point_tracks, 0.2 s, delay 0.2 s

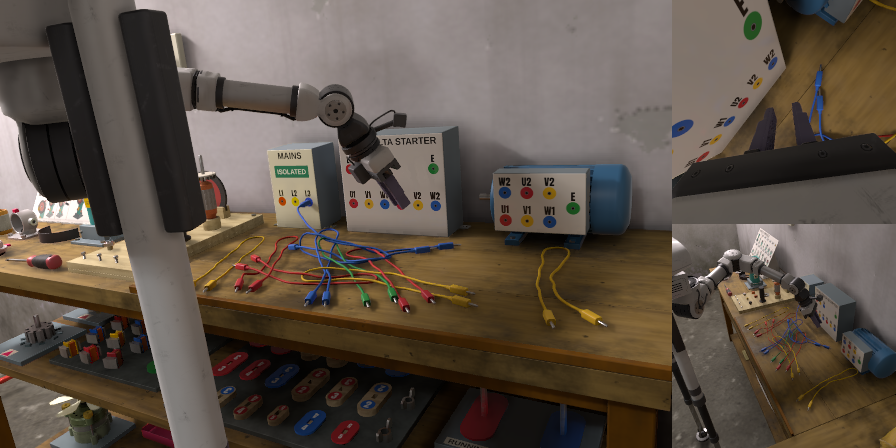R 123 -47 1077, 56 74 38, 33 22 -92, 24. Base. Camera 343, -11 -96 -26
0: (365.2, 150.2, 1.031)
1: (393.5, 196.8, 1.097)
2: (403.3, 200.9, 1.057)
base: (0.000, 0.000, 0.000)

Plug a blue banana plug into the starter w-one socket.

0: (400.7, 167.9, 1.006)
1: (431.6, 215.4, 1.063)
2: (439.3, 221.1, 1.021)
